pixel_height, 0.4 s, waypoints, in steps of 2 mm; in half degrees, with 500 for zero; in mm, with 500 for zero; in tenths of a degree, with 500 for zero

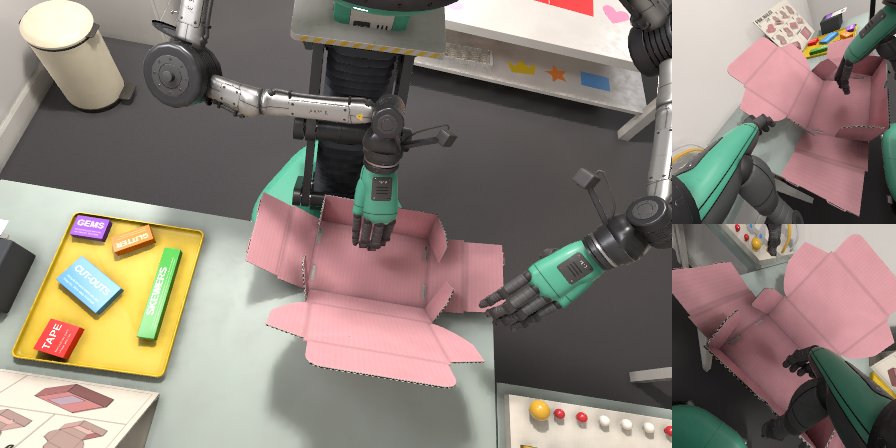R 149 701 344, -1 99 15, 3 15 -99, 85, tips 15 -3 124, 21 96 126, 4 97 125, -12 97 122, -27 97 106. L 376 652 212, -12 99 12, 80 2 61, 96, tips 15 36 106, 21 -130 107, 4 -130 108, -13 -131 104, -31 -125 84. Base. Camera 1524, 9 90 42, 99 -10 0

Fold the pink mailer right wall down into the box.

R372234394500500500499t500501500i500500500m500500500r500500500l500501500 L509288436520480517500t500500500i500500500m500500500r500500500l500499499 B500500500
